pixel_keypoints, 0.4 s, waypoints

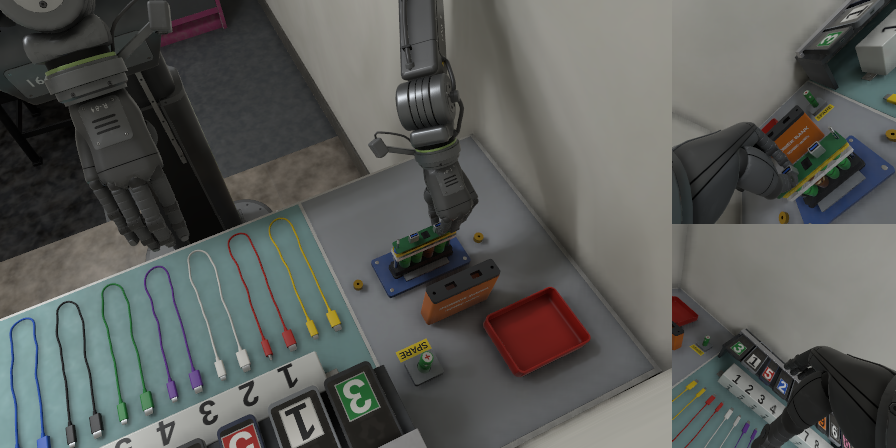R -175 -28 493, 6 52 85, 39 77 -50, 81, tips 13 -10 103, 18 89 104, 3 90 105, -11 90 102, -24 88 86. L 163 3 762, 7 51 85, -40 -77 50, 0, tips 13 -30 104, 14 -46 106, 5 -36 56, -8 -33 51, -17 -33 46. Base. Camera 774, -6 -52 -85

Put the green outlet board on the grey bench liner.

R277333500320405500341514500 L611431494t501492498i501509497m500499497r499499498l500499499 B500500500
